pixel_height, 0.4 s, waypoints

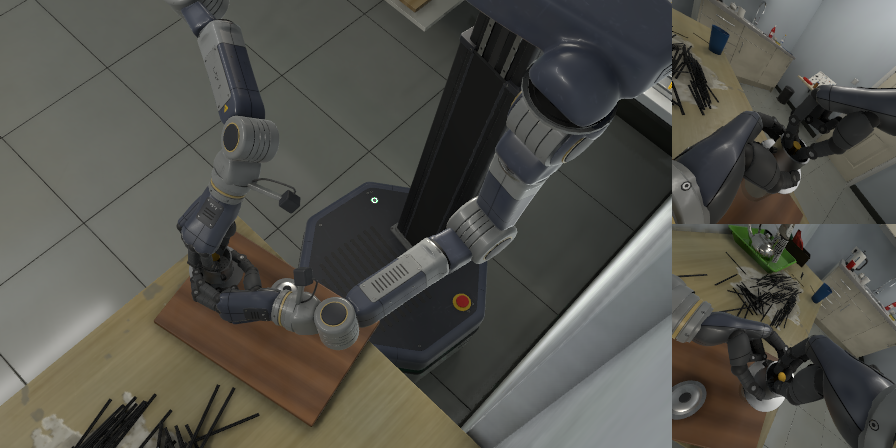R -99 1207 547, 0 100 0, -60 0 -80, 6, tips 14 36 124, 24 57 125, 6 57 125, -10 40 62, -21 39 56. L -97 1233 541, -48 31 82, 86 0 50, 50, tips 15 -14 124, 24 -79 125, 6 -80 125, -10 -43 56, -22 -42 51. Base. Camera 1363, 8 89 45, 100 -9 0

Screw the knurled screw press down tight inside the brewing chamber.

R214255156500559500494t505522491i497490496m500490495r500501495l500501497 L216264130500500500485t502478496i499512498m500510498r500500500l500500500 B500500500
